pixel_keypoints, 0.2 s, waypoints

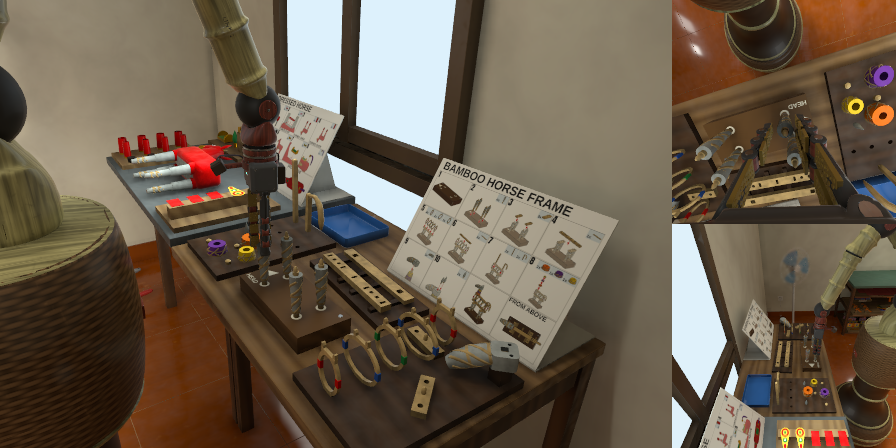R -152 36 1013, -3 91 41, -32 -40 86, 36. Base. Camera 1320, 2 -91 -42

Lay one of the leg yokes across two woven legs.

R424419482 B500500500
